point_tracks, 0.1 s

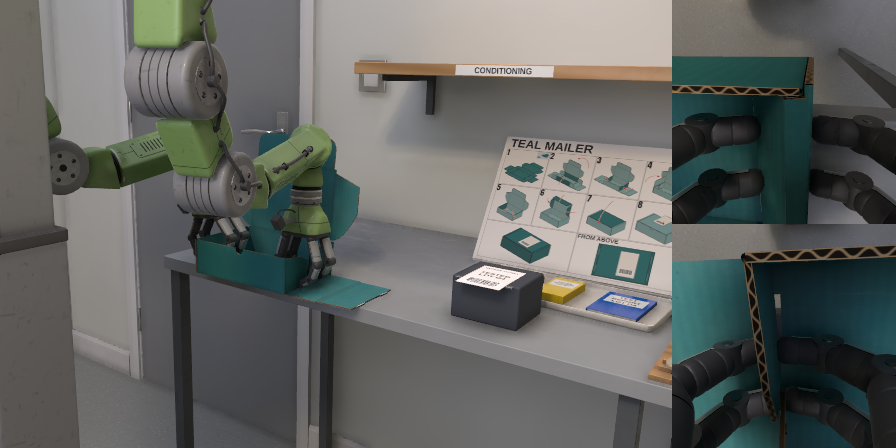R -62 109 1327, -4 98 17, -81 -13 57, 0, tips 15 -11 141, 18 3 132, -18 6 133, -18 -8 134. L -240 73 1428, 9 99 15, -79 -2 61, 26, tips 18 22 128, 18 -21 127, -18 -19 127, -18 22 128. Base. Camera 1211, 2 -98 -22
0: (304.4, 218.1, 1.307)
1: (306.7, 280.4, 1.321)
2: (298.6, 278.5, 1.333)
3: (0.015, -0.011, 0.141)
4: (0.018, 0.003, 0.132)
5: (-0.018, 0.006, 0.133)
6: (-0.018, -0.008, 0.134)
10: (212.6, 200.8, 1.411)
11: (211.7, 257.6, 1.442)
12: (227.1, 258.7, 1.414)
13: (0.018, 0.022, 0.128)
14: (0.018, -0.021, 0.127)
15: (-0.018, -0.019, 0.127)
16: (-0.018, 0.022, 0.128)
base: (0.000, 0.000, 0.000)

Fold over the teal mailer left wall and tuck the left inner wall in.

0: (304.1, 220.4, 1.306)
1: (306.2, 282.6, 1.322)
2: (298.0, 280.6, 1.334)
3: (0.014, -0.004, 0.140)
4: (0.018, -0.004, 0.128)
5: (-0.018, -0.002, 0.128)
6: (-0.018, 0.002, 0.128)
10: (212.4, 204.1, 1.409)
11: (211.0, 260.6, 1.441)
12: (226.0, 262.1, 1.414)
13: (0.018, 0.022, 0.129)
14: (0.018, -0.021, 0.128)
15: (-0.018, -0.020, 0.128)
16: (-0.018, 0.019, 0.128)
